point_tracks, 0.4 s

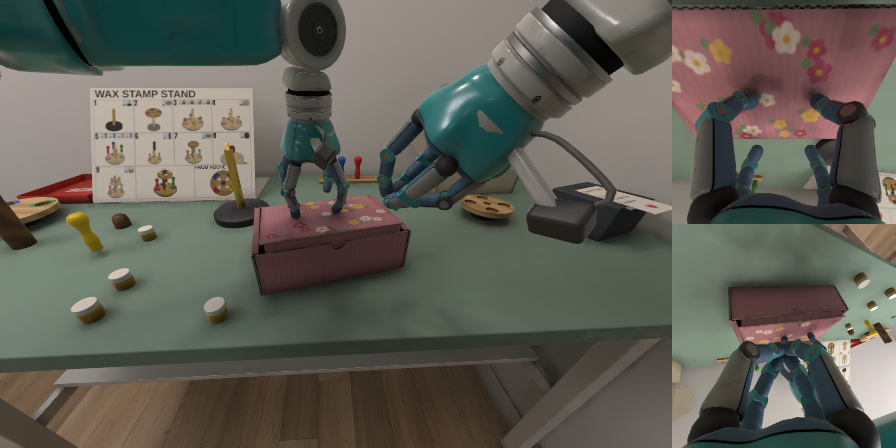R 66 -33 247, -43 44 79, -78 -62 -7, 2, tips 0 -8 122, 7 0 123, 0 8 122, -8 0 123. L -40 -44 378, -4 78 62, -50 52 -69, 77, tips 0 45 124, 45 0 124, 0 -46 123, -46 0 123. Base. Head -3 30. Camera 1101, 0 -87 -50
0: (507.5, 97.2, 0.153)
1: (402.4, 199.6, 0.248)
2: (387.2, 187.0, 0.246)
3: (0.000, -0.008, 0.122)
4: (0.007, 0.000, 0.123)
5: (0.000, 0.008, 0.122)
6: (-0.008, 0.000, 0.123)
10: (308.8, 121.5, 0.304)
11: (293.4, 211.2, 0.345)
12: (326.5, 185.4, 0.412)
13: (0.000, 0.045, 0.124)
14: (0.045, 0.000, 0.124)
15: (0.000, -0.046, 0.123)
16: (-0.046, 0.000, 0.123)
base: (0.000, 0.000, 0.000)
head: (-0.054, 0.524)

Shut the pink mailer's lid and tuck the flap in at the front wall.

0: (507.9, 97.2, 0.153)
1: (401.9, 199.2, 0.248)
2: (388.0, 187.5, 0.246)
3: (0.000, -0.005, 0.120)
4: (0.003, 0.000, 0.122)
5: (0.000, 0.004, 0.121)
6: (-0.004, 0.000, 0.121)
10: (312.7, 125.4, 0.269)
11: (296.1, 224.6, 0.312)
12: (331.4, 192.5, 0.379)
13: (0.000, 0.046, 0.123)
14: (0.047, 0.000, 0.123)
16: (-0.047, 0.000, 0.123)
